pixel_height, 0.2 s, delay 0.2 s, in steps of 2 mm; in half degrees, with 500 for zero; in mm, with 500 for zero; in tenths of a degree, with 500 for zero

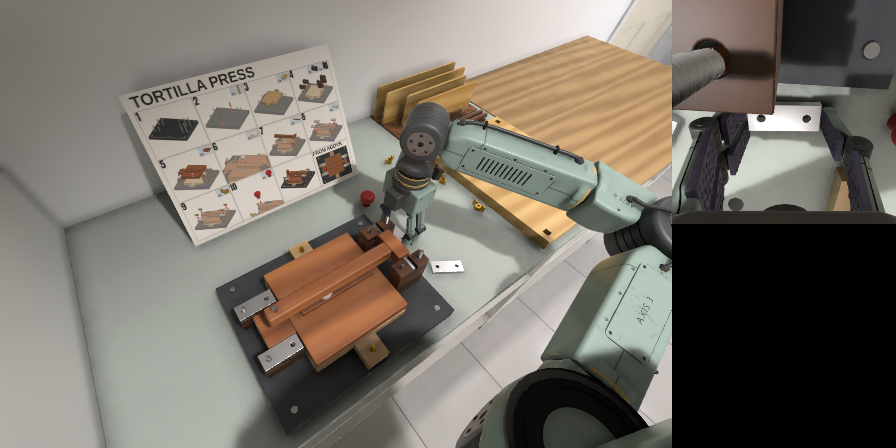R 148 544 431, 0 100 0, -60 0 80, 63. Base. Camera 1444, 2 78 63, 100 -3 0

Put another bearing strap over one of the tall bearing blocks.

R398221462500493500491 B500500500
